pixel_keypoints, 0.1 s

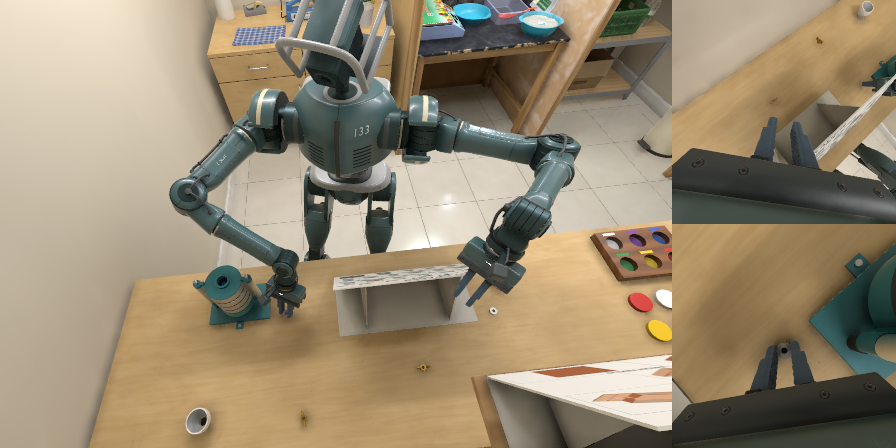R -156 273 992, -9 79 60, -91 -31 27, 19. L 277 154 681, -30 78 55, -70 -57 43, 20. Base. Camera 983, -6 -56 -83

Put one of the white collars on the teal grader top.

R449589496452630499446626494 L659545500 B500500500
